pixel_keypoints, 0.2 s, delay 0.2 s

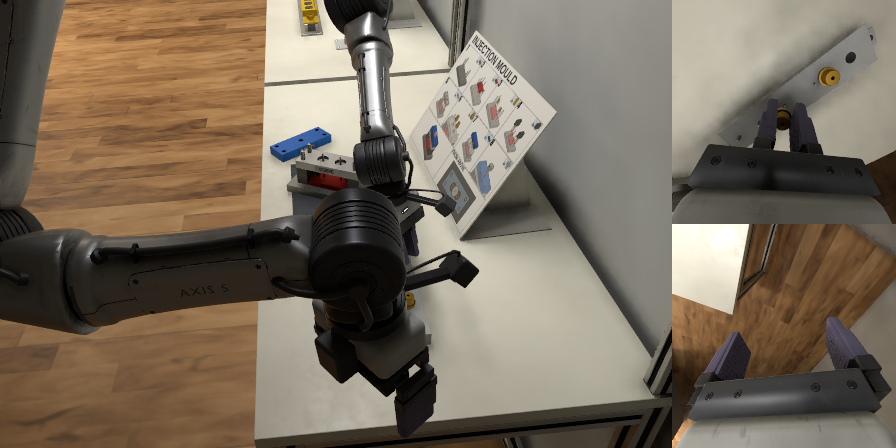R 39 152 558, 13 76 63, 63 43 -65, 94. L 117 49 1005, 27 87 42, -66 48 -58, 18. Base. Camera 738, -4 -79 -61

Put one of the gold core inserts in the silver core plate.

R526606501 L528388544544480553548470544 B500500500
